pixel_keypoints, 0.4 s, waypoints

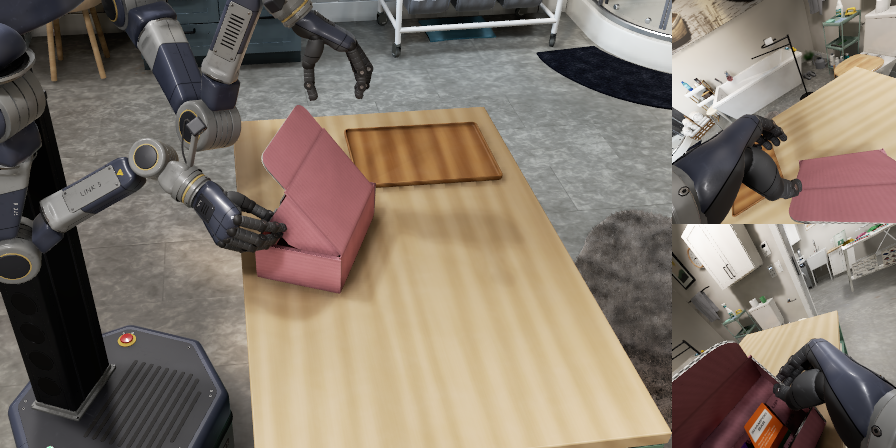R -96 4 1319, 89 26 37, 15 60 -78, 0, tips 16 37 124, 19 52 125, 4 51 125, -12 49 121, -28 48 109. L 0 -226 1364, 5 91 42, -100 6 1, 62, tips 15 -8 124, 21 -86 126, 4 -86 125, -13 -86 121, -28 -88 110. Base. Camera 1783, 1 -79 -61

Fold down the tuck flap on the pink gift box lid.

R372474500440498500441509500t498515494i500486494m501498499r499500499l500500500 L483240435457341454507347450t500500500m500500500r500499500l500500500 B500500500
